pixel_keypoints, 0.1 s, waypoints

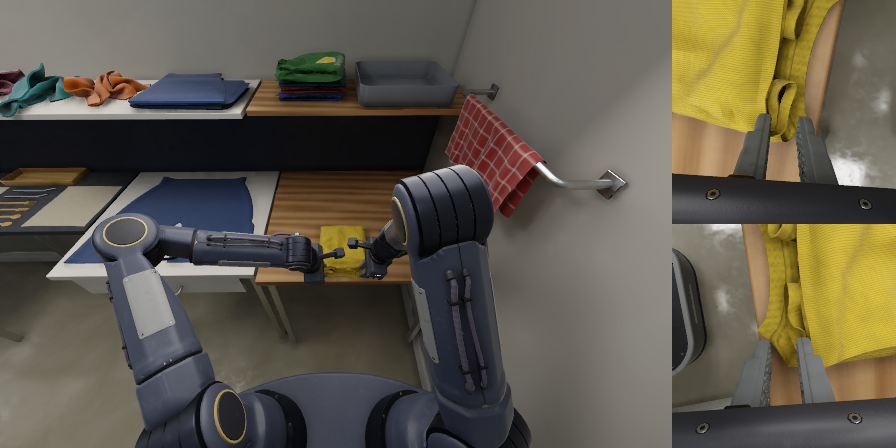R 87 148 772, -27 52 81, 4 -83 55, 20. L -41 148 773, 23 36 91, 8 92 -38, 20. Base. Head 0 47. Camera 1467, 0 -68 -73

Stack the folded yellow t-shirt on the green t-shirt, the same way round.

R542544491527580484526559493 L473554482487581477485557486 B500500500 E501500
